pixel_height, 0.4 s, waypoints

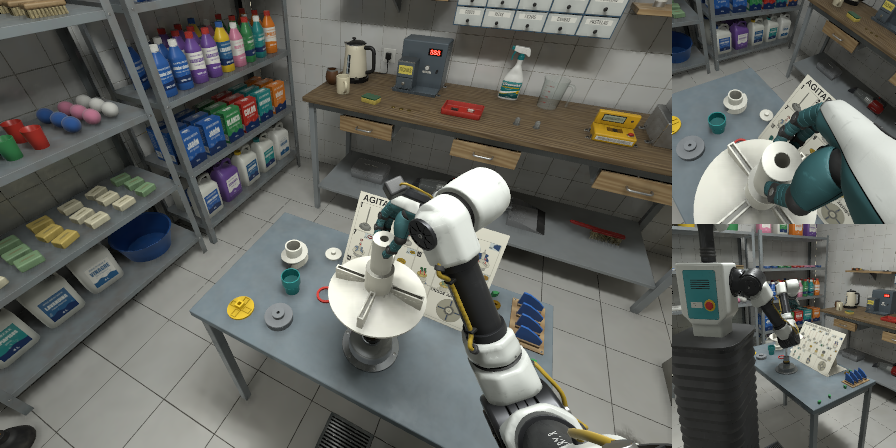R 92 444 438, -36 93 -3, -6 1 100, 34, tips 14 21 124, 24 70 125, 6 70 125, -10 43 56, -22 42 51. Base. Head -18 42. Camera 844, 0 67 74, 100 0 0

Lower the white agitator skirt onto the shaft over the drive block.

R379269317501500499485t504526493i498488496m500487495r499500501l500500500 B500500500
